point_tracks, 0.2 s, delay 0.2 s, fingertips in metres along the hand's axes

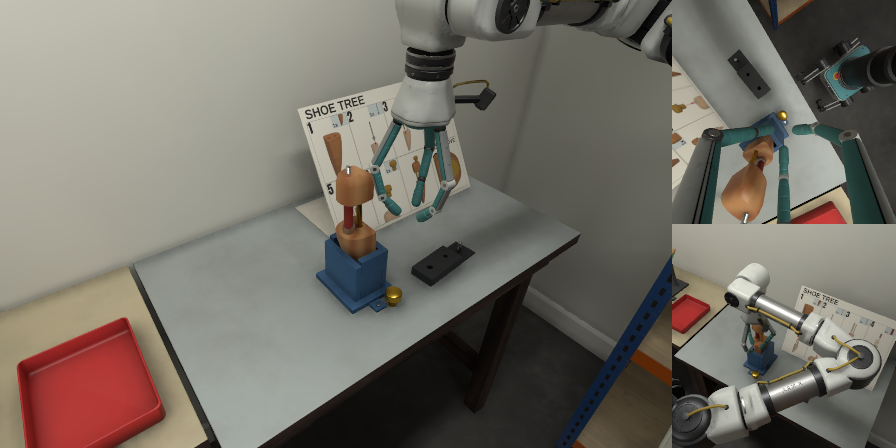R 116 -24 644, 0 81 59, -45 53 -72, 31, tips 0 -24 199, 18 10 198, -18 10 198. Base. Camera 577, -1 -81 -59
0: (419.4, 134.9, 0.573)
1: (415.4, 199.5, 0.662)
2: (405.0, 216.1, 0.625)
3 thumb: (0.000, -0.024, 0.199)
4 index: (0.018, 0.010, 0.198)
5 middle: (-0.018, 0.010, 0.198)
base: (0.000, 0.000, 0.000)

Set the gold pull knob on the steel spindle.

0: (415.0, 206.1, 0.634)
1: (407.0, 253.2, 0.730)
2: (407.7, 277.8, 0.681)
3 thumb: (0.000, -0.026, 0.199)
4 index: (0.023, 0.014, 0.199)
5 middle: (-0.024, 0.014, 0.199)
